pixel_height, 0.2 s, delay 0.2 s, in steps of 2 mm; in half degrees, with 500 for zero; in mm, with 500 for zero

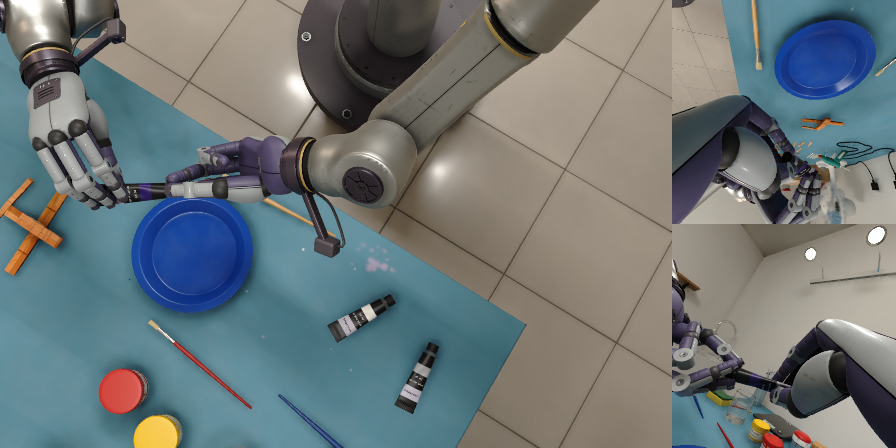R -261 745 166, 40 50 -77, 9 -86 -51, 2, tips 16 38 137, 23 57 138, 5 57 137, -12 56 132. L -189 756 173, -98 -9 -17, 16 -89 -43, 2, tips 16 -41 136, 24 -66 138, 5 -52 134, -11 -27 72. Camera 1683, 0 99 17, 100 0 0

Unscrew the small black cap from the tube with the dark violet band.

R114189469500500500498t504526490i499483492m500498499r501496498 L177187463500500500498t513484495i499514495m500499501r500500500
